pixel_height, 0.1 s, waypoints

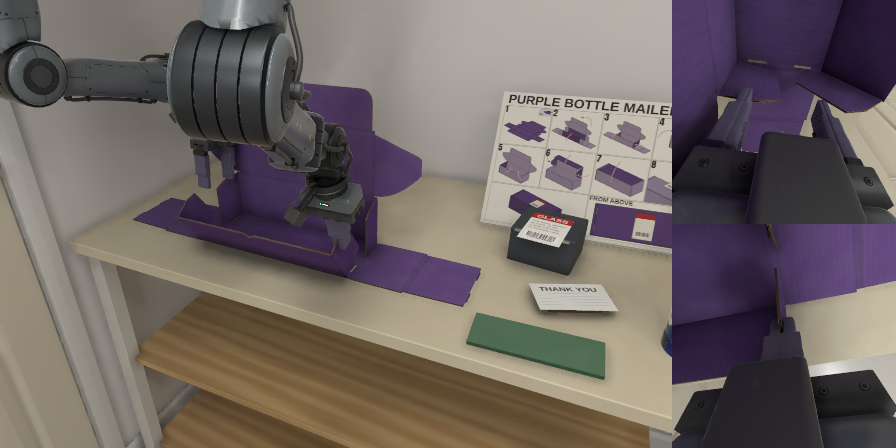R -5 470 813, 14 96 26, 88 0 -47, 2. L -280 446 1064, -5 99 -9, -49 -10 -87, 68. Base. Camera 567, -2 47 88, 100 3 0

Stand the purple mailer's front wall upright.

R350232090463501520498 L215180115498500501501 B500500500
